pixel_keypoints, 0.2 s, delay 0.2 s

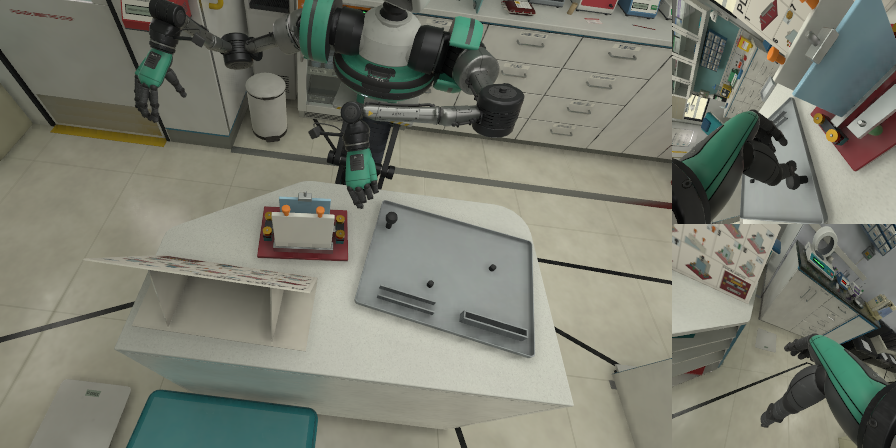R -455 -323 951, -8 54 84, -45 73 -51, 96, tips 15 -12 123, 21 106 124, 4 106 125, -13 107 122, -28 104 102. L 67 -68 928, 25 57 78, 7 -82 57, 14, tips 14 -26 124, 15 -68 125, 7 -42 72, -10 -41 65, -21 -39 59. Base. Camera 868, 8 -55 -83

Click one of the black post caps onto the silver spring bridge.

R317261499347305499318340499t500500500 L557453475561490478559509473t500500500i500500500m499499503r500501501l500500500 B500500500
